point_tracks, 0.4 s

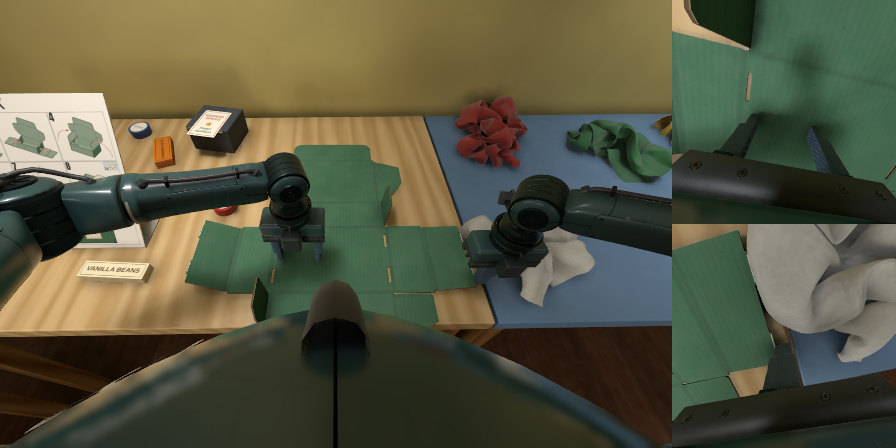R 279 101 563, 2 62 79, 100 -1 -2, 0. L -76 61 604, 0 62 79, 100 1 0, 67. Base. Head 0 52. Camera 527, 0 -62 -79
0: (508.6, 239.6, 0.469)
1: (475.5, 275.5, 0.563)
2: (486.0, 275.4, 0.563)
10: (291.5, 215.4, 0.509)
11: (319.2, 252.7, 0.604)
12: (277.1, 252.4, 0.604)
base: (0.000, 0.000, 0.000)
head: (-0.001, 0.908)

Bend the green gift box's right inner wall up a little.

0: (503.9, 222.9, 0.436)
1: (468.3, 263.9, 0.530)
2: (479.4, 263.9, 0.531)
10: (293.0, 220.7, 0.520)
11: (319.5, 257.1, 0.614)
12: (277.5, 256.5, 0.613)
head: (0.000, 0.906)
